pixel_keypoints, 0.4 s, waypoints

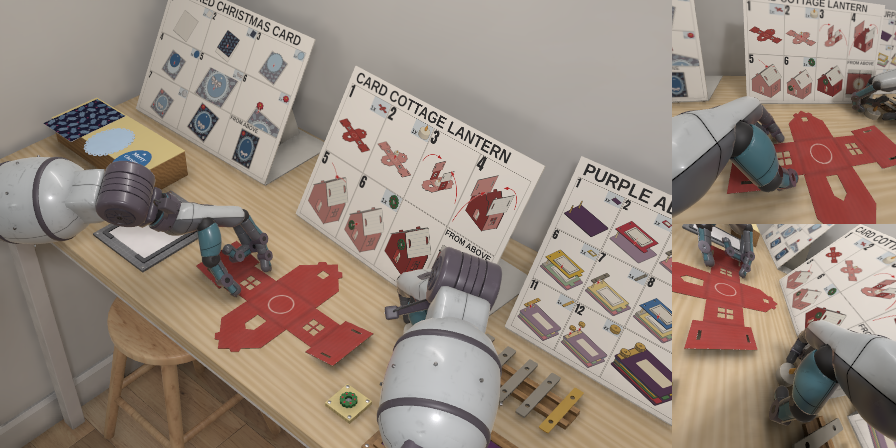R 128 183 1369, 0 77 63, -20 -62 76, 28, tips 25 25 134, 24 92 135, 8 54 93. L -150 85 1461, 44 87 23, -63 48 -61, 35, tips 22 -20 153, 21 -96 155, 8 -54 93. Base. Camera 1006, 0 -78 -63

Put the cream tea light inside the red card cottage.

R583586500581679503575655498t499506500i501491500m500500500 L379485501406582507418568497t499486500i501514500m500500501 B500500500
